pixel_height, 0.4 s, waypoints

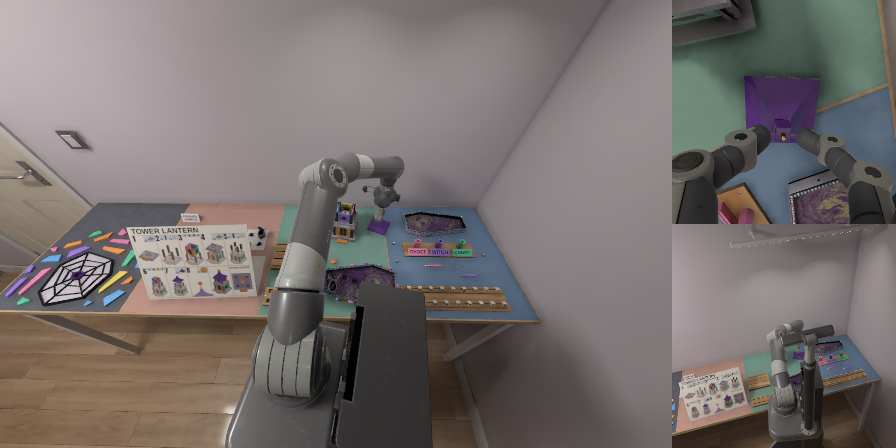R 217 775 754, 3 100 5, 43 -6 90, 24, tips 0 -25 176, 30 125 157, 0 23 178, -30 125 157. Base. Head -78 48. Camera 860, 0 74 67, 100 0 0

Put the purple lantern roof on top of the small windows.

R380217067500500500476t500508500i500500500m500490500r500499500 B500500500
